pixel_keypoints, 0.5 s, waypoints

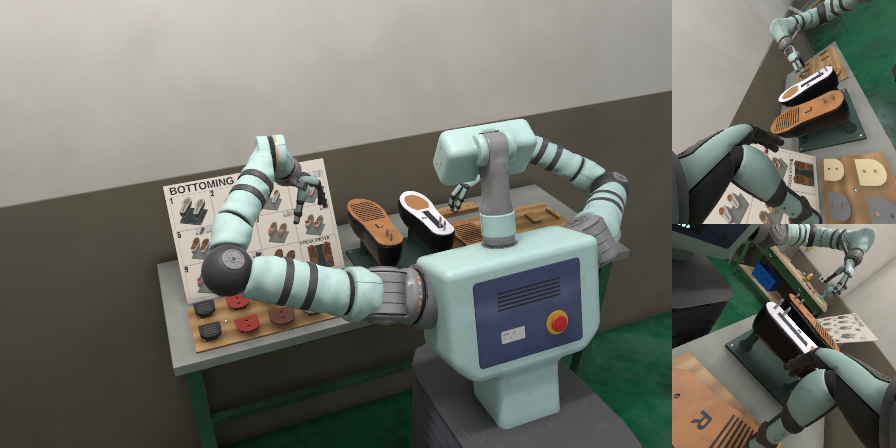R 360 -50 1577, 3 86 51, -94 19 -27, 81, tips 12 -10 103, 18 88 104, 3 88 105. L -60 -30 1359, 4 86 51, -58 44 -69, 81, tips 13 10 103, 18 -89 104, 3 -90 105. Base. Camera 913, -4 -86 -51

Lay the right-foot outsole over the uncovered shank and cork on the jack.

R646454536658506534626516535t500500500i500500500m500500500 L470408500460493500486465500t500500500i500500500m500500500 B500500500
